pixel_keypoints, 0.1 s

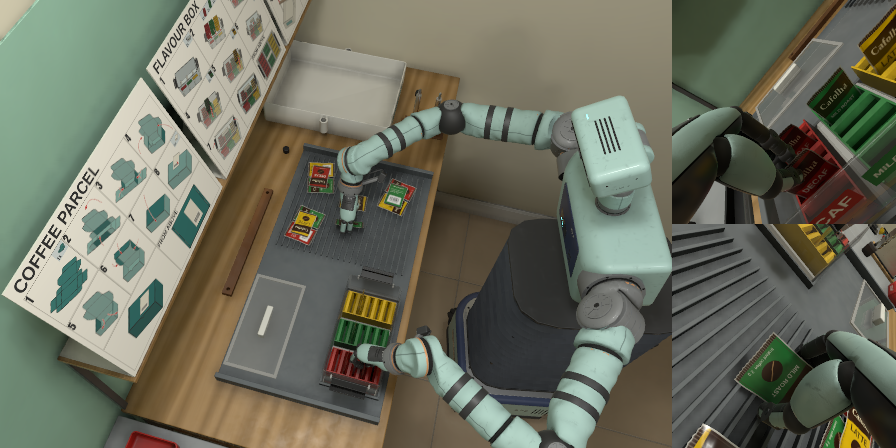R 38 -4 1550, 1 39 92, -26 89 -37, 26, tips 13 21 104, 18 59 105, 3 60 105. L 65 318 1275, -12 52 85, 96 29 -4, 0, tips 13 -32 104, 18 -43 105, 4 -44 105. Base. Camera 1343, 2 -52 -85

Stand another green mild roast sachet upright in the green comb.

R514467501515487499511504500t500504500i500496500m500495500 L537679500532708500521702500t500500500i500500500 B500500500
